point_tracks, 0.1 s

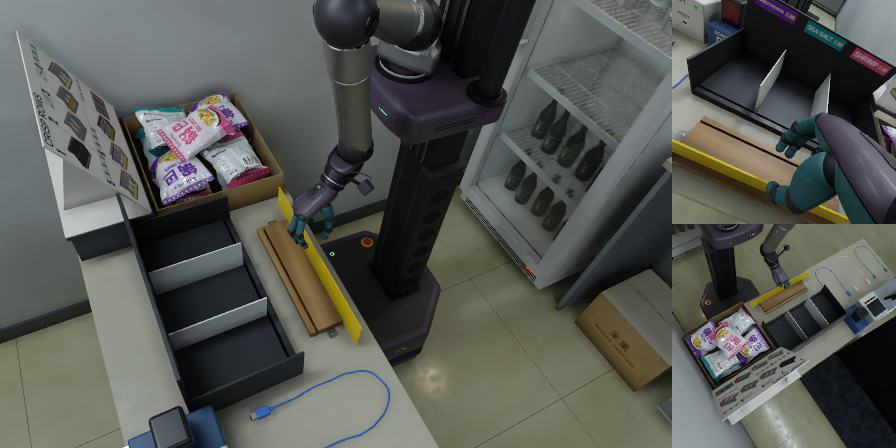R -50 33 1188, 1 78 63, -90 28 -33, 37, tips 15 21 124, 24 73 125, 7 73 125, -10 40 66, -21 39 60. Base. Camera 1896, 8 -63 -77
0: (311.0, 194.9, 1.113)
1: (324.4, 233.5, 1.198)
2: (301.7, 240.7, 1.179)
3: (0.015, 0.021, 0.124)
4: (0.024, 0.073, 0.125)
5: (0.007, 0.073, 0.125)
6: (-0.010, 0.040, 0.066)
7: (-0.021, 0.039, 0.060)
base: (0.000, 0.000, 0.000)

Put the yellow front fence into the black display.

0: (311.6, 194.5, 1.116)
1: (325.5, 232.6, 1.202)
2: (303.1, 240.3, 1.182)
